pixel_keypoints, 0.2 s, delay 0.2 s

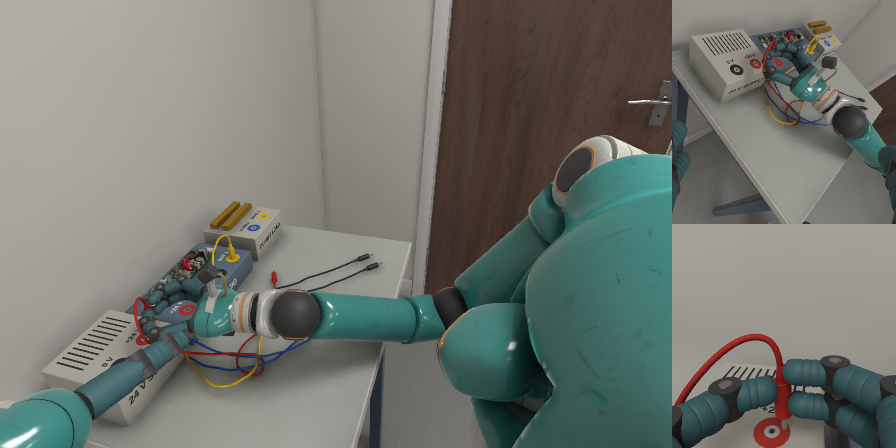R -291 131 656, -99 -1 15, 13 -55 82, 4, tips 0 -12 130, 12 8 131, -12 10 131. L -193 143 346, -7 10 99, 79 -60 12, 126, tips 0 75 145, 12 -74 147, -12 -74 147. Base. Camera 574, -3 -86 -51

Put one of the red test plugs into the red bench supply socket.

R376638494299637497305625491t500517488i500487492m500484491 L159860502 B500500500
